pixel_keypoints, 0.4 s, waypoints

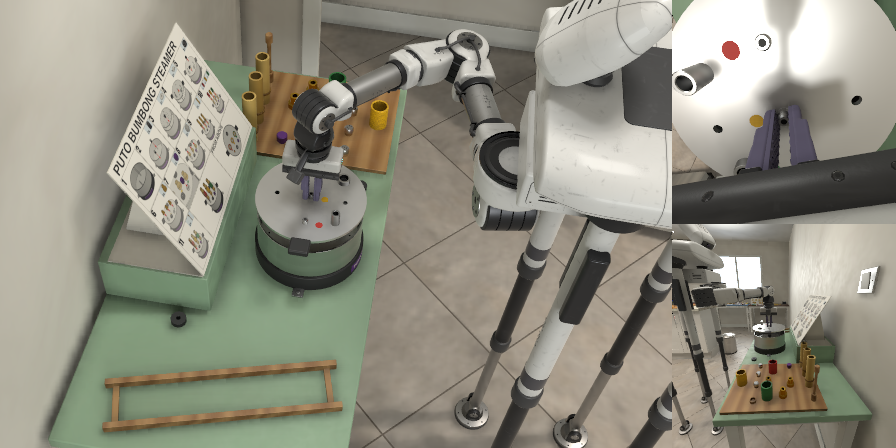R -50 -62 1739, -5 64 77, -99 -16 6, 11. Base. Camera 1481, 5 -63 -77

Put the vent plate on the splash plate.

R476392500479454501470453500 B500500500
